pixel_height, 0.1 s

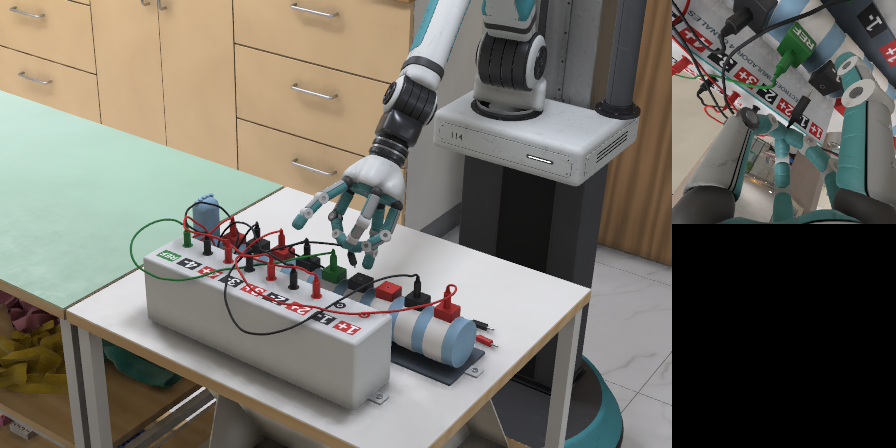R 28 846 1534, -39 75 -54, 68 -16 -71, 0, tips 0 -7 135, 89 -29 145, 5 4 137, -6 4 136, -89 -29 145. Base. Camera 1006, 1 46 89, 100 -1 0

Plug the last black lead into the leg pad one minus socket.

R347247158500500500500t500509493i500500500m493494493r507495494l499500500
